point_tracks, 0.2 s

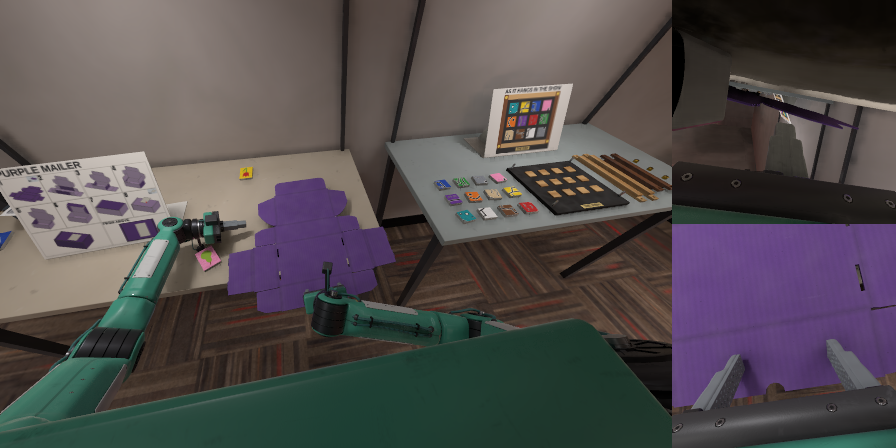R -38 205 695, -12 4 99, 98 -17 12, 90. L -338 1 810, 90 -11 42, -37 -71 60, 0. Base. Camera 1448, 0 -64 -76
0: (325.6, 300.6, 0.576)
1: (305.1, 292.7, 0.689)
2: (340.0, 285.3, 0.702)
10: (203.6, 227.1, 0.759)
11: (241.4, 221.3, 0.816)
12: (242.0, 225.2, 0.804)
base: (0.000, 0.000, 0.000)

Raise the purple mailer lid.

0: (325.5, 301.1, 0.589)
1: (305.5, 293.3, 0.701)
2: (339.7, 286.0, 0.715)
10: (203.7, 227.1, 0.760)
11: (241.4, 221.3, 0.817)
12: (242.1, 225.2, 0.804)
